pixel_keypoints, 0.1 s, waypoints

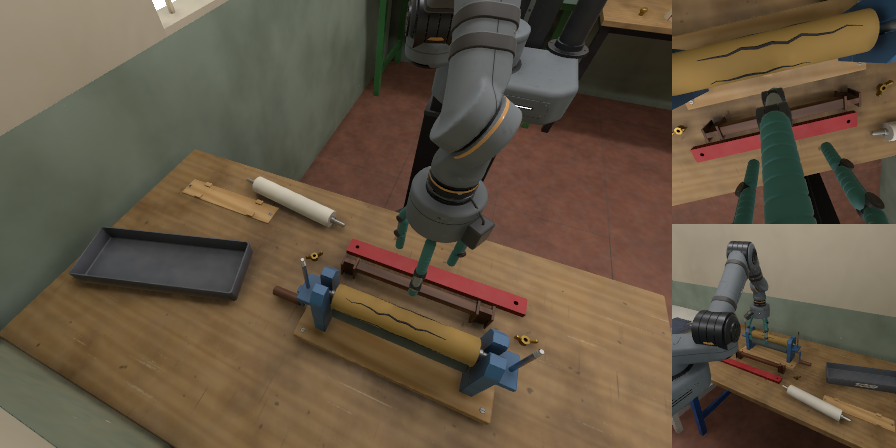R 157 74 582, 2 62 79, -99 10 -5, 98. Base. Camera 690, -2 -60 -80

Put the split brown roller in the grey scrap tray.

R598504436615561449548571449 B500500500
